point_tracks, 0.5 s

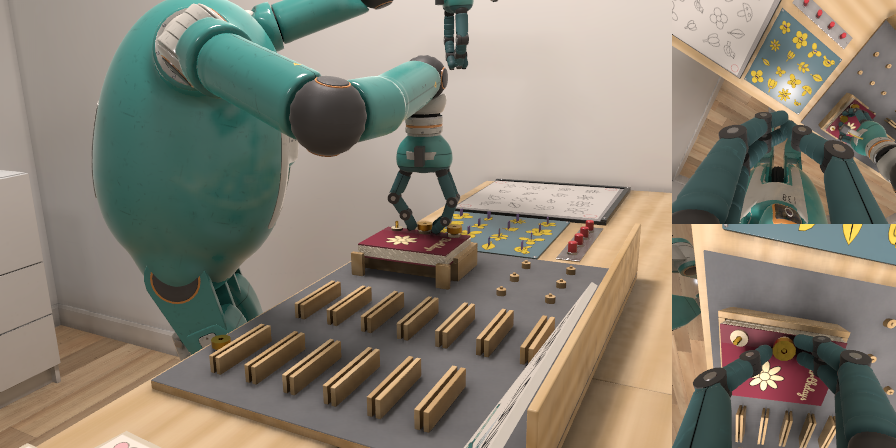R 147 -3 1098, 4 97 26, 95 5 -32, 25, tips 0 -22 144, 12 19 145, -12 22 147. L 231 -308 1243, 5 96 26, 1 26 -96, 0, tips 0 5 144, 12 -4 147, -12 -4 147. Base. Camera 375, -5 -96 -26
0: (423.2, 149.8, 1.067)
1: (410.3, 220.9, 1.105)
2: (436.9, 222.1, 1.091)
3: (0.000, -0.022, 0.144)
4: (0.012, 0.019, 0.145)
5: (-0.012, 0.022, 0.147)
10: (457.3, -7.8, 1.212)
11: (458.4, 59.5, 1.234)
12: (456.4, 59.2, 1.253)
13: (0.000, 0.005, 0.144)
14: (0.012, -0.004, 0.147)
15: (-0.012, -0.004, 0.147)
base: (0.000, 0.000, 0.000)

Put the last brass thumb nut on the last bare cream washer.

0: (430.5, 135.3, 1.055)
1: (416.0, 208.8, 1.086)
2: (445.8, 207.7, 1.085)
3: (0.000, -0.024, 0.145)
4: (0.012, 0.022, 0.146)
5: (-0.012, 0.023, 0.147)
10: (457.4, -7.7, 1.212)
11: (458.5, 59.7, 1.234)
12: (456.5, 59.4, 1.253)
13: (0.000, 0.003, 0.144)
14: (0.012, -0.001, 0.145)
15: (-0.012, -0.001, 0.146)
